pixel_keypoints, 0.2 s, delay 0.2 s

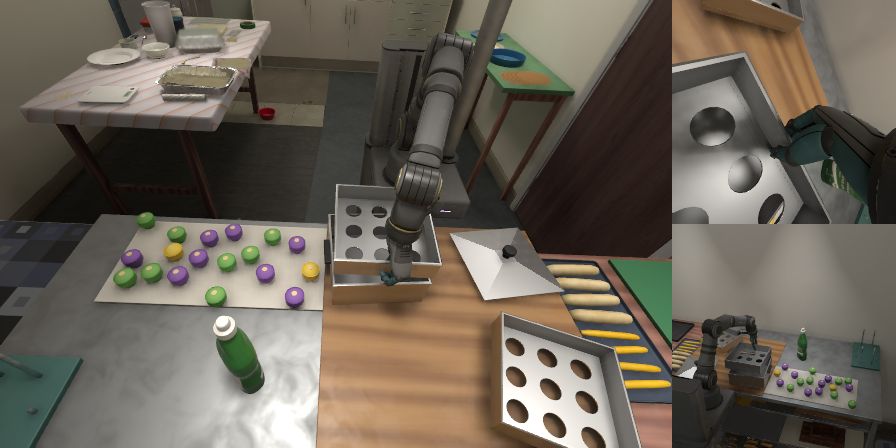R 106 98 647, -28 33 90, 10 94 -32, 0, tips 13 34 104, 20 46 105, 5 44 105. Base. Camera 1554, 4 -68 -73

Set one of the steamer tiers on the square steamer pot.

R575566521547566522547580525t496535478i494479489m499485490
